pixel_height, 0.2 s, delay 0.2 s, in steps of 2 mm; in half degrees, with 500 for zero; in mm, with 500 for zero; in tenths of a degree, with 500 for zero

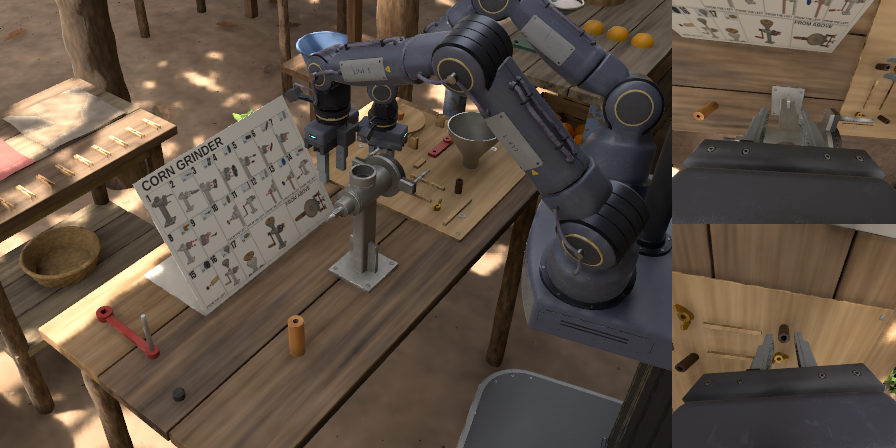R 102 995 1408, 0 100 0, -91 0 41, 29. L -12 814 1143, 0 100 0, 62 0 79, 43. Base. Camera 1856, 0 64 77, 100 1 0

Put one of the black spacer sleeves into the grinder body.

R380173421 L332169521 B500500500
